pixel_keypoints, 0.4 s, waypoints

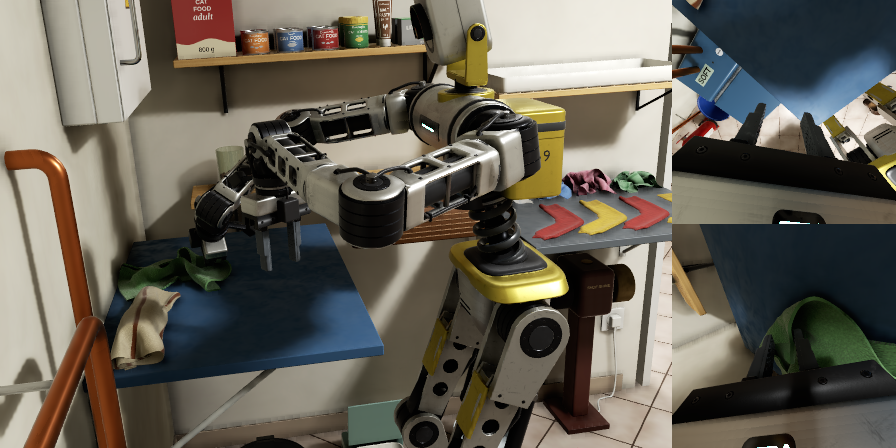R -295 70 1561, -23 48 85, 30 86 -40, 28. L -96 60 1176, 5 95 31, 75 -24 61, 50. Base. Camera 588, -5 -95 -31

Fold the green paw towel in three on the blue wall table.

R375510500370537498373556501 L438451500460542500428558500 B500500500
